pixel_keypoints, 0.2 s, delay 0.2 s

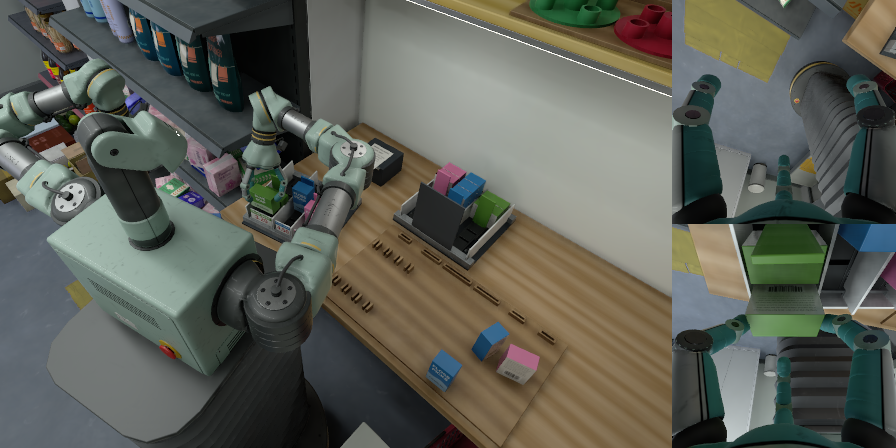R -208 -81 1127, -18 84 51, 51 53 -68, 72, tips 0 -48 147, 43 26 147, -28 16 145. L -509 -151 1091, 0 66 75, 97 -17 15, 142, tips 0 82 147, 71 -41 147, -71 -41 147. Base. Camera 929, 1 -66 -75

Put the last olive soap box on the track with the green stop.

R428408528418457521429478532t500511499i489486498m500500500 L286354500336405500271418500t500500500 B500500500
